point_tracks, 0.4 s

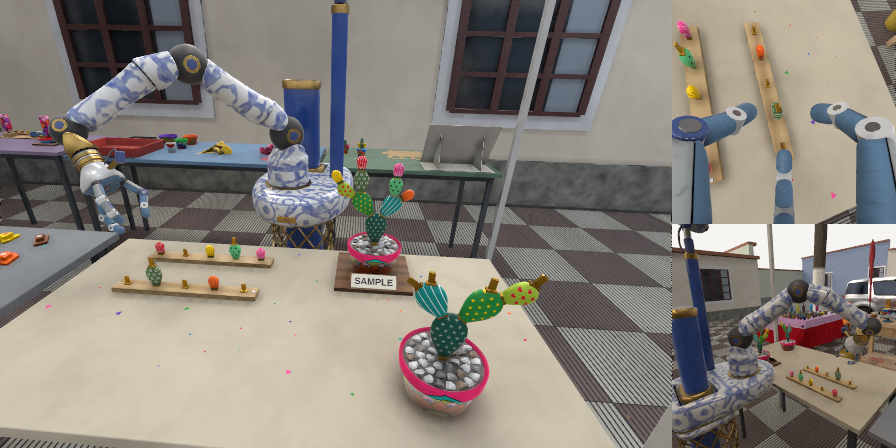R -490 -11 782, 56 83 -1, -66 44 -61, 60, tips 0 -38 146, 32 19 146, -33 19 147. Base. Camera 506, 2 -91 -41
0: (98.6, 176.2, 0.782)
1: (144.0, 211.4, 0.806)
2: (108.6, 226.1, 0.758)
3: (0.000, -0.038, 0.146)
4: (0.032, 0.019, 0.146)
5: (-0.033, 0.019, 0.147)
base: (0.000, 0.000, 0.000)

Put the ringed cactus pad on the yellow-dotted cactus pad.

0: (98.5, 194.4, 0.769)
1: (149.5, 225.8, 0.812)
2: (118.9, 242.2, 0.749)
